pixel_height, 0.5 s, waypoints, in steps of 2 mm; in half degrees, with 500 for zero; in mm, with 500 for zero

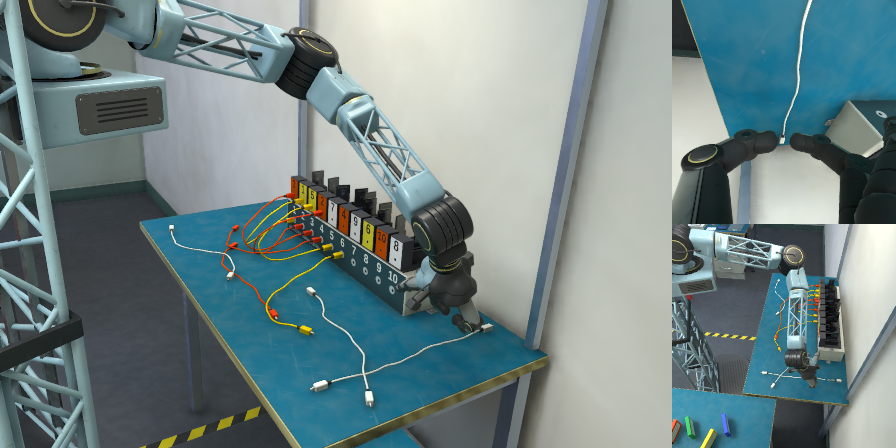R 261 596 1006, 24 89 40, -58 -20 79, 14, tips 0 -20 158, 30 124 157, 0 17 161, -30 124 157. Camera 1493, 1 37 93, 100 -4 0

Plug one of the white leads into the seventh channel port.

R484315422479503502501t500500500i500500500m500500500
